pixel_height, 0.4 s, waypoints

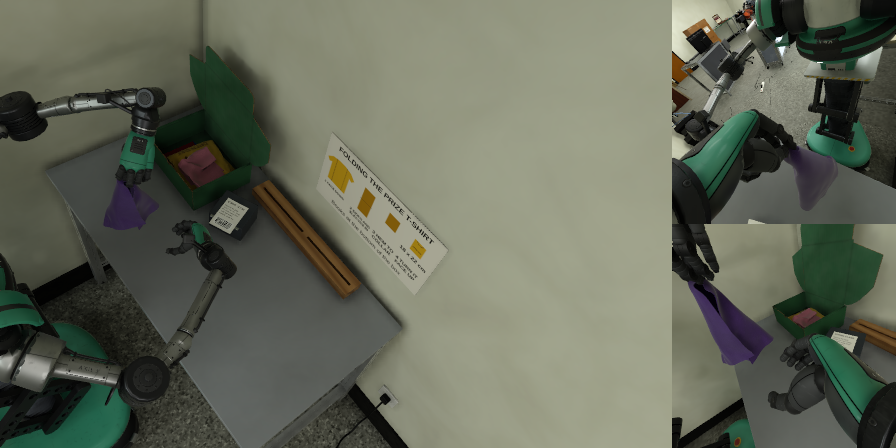R -191 1321 763, -74 66 9, 13 1 99, 51, tips 15 14 124, 21 80 126, 4 80 125, -13 80 122, -27 82 109. L -316 1166 847, -24 97 0, -2 -1 100, 0, tips 14 -52 120, 27 -51 125, 3 -57 125, -12 -49 122, -27 -50 109. Base. Camera 1534, 16 82 54, 98 -19 0

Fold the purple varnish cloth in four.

R166227215500477500484t500509500i500493500m500495500r500497500l500497500 L125175368t505481489i493514493m502510496r500500500l500500500
